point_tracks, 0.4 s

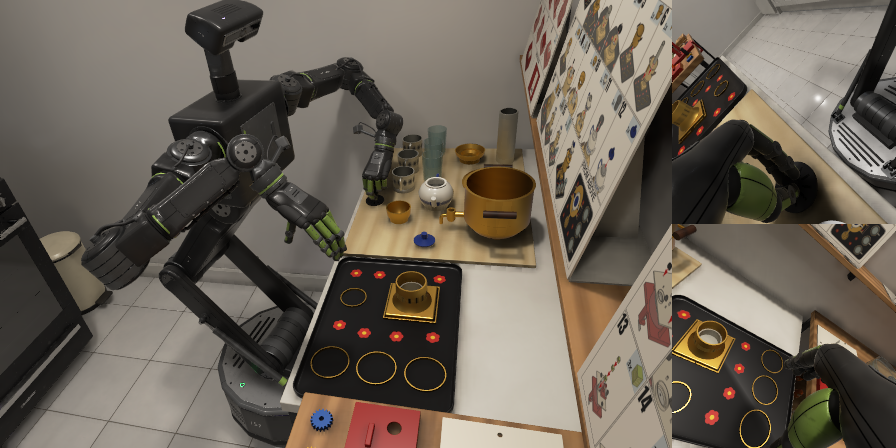R -43 38 965, 12 82 56, 91 14 -40, 96, tips 15 -12 123, 21 106 124, 4 106 125, -13 107 122, -28 104 102. L 118 -93 1512, 11 81 57, 49 -54 68, 3, tips 15 -37 124, 24 -53 125, 6 -56 125, -9 -40 59, -21 -39 53. Base. Camera 827, -12 -82 -56
0: (304.1, 190.3, 0.898)
1: (288.0, 237.5, 0.988)
2: (339.9, 246.9, 0.942)
3: (0.015, -0.012, 0.123)
4: (0.021, 0.106, 0.124)
5: (0.004, 0.106, 0.125)
6: (-0.013, 0.107, 0.122)
7: (-0.028, 0.104, 0.102)
10: (370.4, 158.7, 1.444)
11: (374.5, 191.2, 1.520)
12: (371.4, 194.8, 1.504)
13: (0.015, -0.037, 0.124)
14: (0.024, -0.053, 0.125)
15: (0.006, -0.056, 0.125)
16: (-0.009, -0.040, 0.059)
17: (-0.021, -0.039, 0.053)
base: (0.000, 0.000, 0.000)

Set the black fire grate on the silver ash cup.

0: (303.9, 190.1, 0.898)
1: (287.8, 237.4, 0.988)
2: (339.7, 246.7, 0.942)
10: (370.5, 142.8, 1.387)
11: (374.5, 177.6, 1.462)
12: (371.8, 180.8, 1.448)
13: (0.016, -0.046, 0.121)
14: (0.023, -0.048, 0.124)
15: (0.006, -0.050, 0.123)
16: (-0.010, -0.040, 0.058)
17: (-0.021, -0.040, 0.052)
